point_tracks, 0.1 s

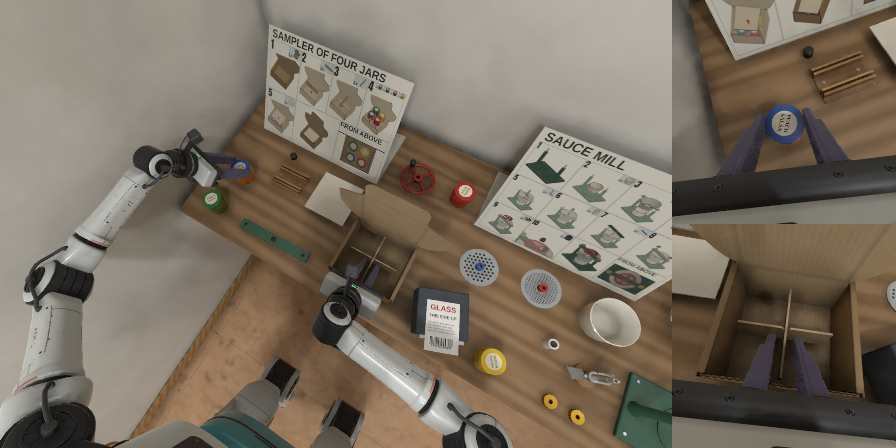R 86 114 805, 37 -28 89, 87 45 -22, 26. L -286 -169 907, 45 -13 88, 72 64 -28, 55. Base. Camera 1624, -6 -33 -94
0: (353.5, 287.7, 0.699)
1: (360.1, 262.2, 0.810)
2: (375.7, 270.7, 0.800)
10: (204.4, 163.9, 0.801)
11: (246.2, 173.2, 0.896)
12: (230.1, 158.3, 0.917)
base: (0.000, 0.000, 0.000)

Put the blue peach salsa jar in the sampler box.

0: (353.0, 287.3, 0.687)
1: (359.9, 261.4, 0.799)
2: (375.7, 270.0, 0.789)
10: (201.9, 161.1, 0.787)
11: (243.5, 169.8, 0.885)
12: (229.3, 156.7, 0.903)
